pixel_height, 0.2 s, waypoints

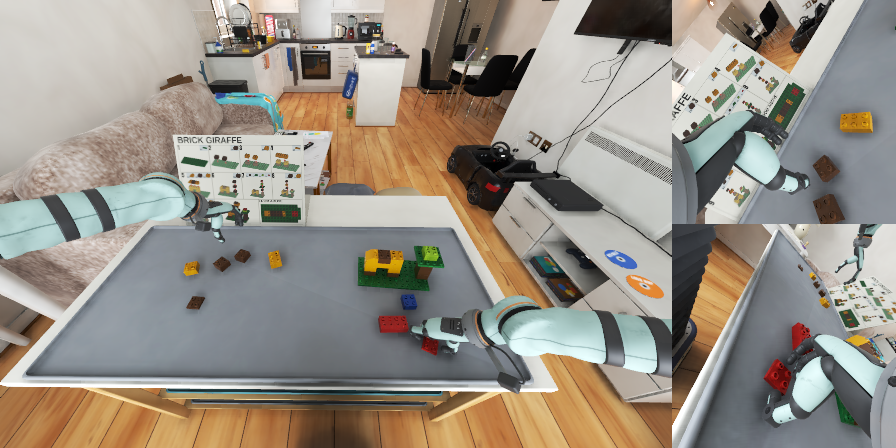R 211 547 188, 0 100 0, -90 0 43, 27, tips 13 12 90, 13 67 91, 5 37 62. L -283 430 434, 0 100 0, -36 0 -93, 55, tips 12 -5 104, 18 -73 106, 3 -74 105. Base. Head 0 31. Camera 553, 0 68 73, 100 0 0

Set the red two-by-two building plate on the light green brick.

R429344005500500500501t500500500i500500500m500500500 L230230124t500500500i499500500m500500500 B500500500
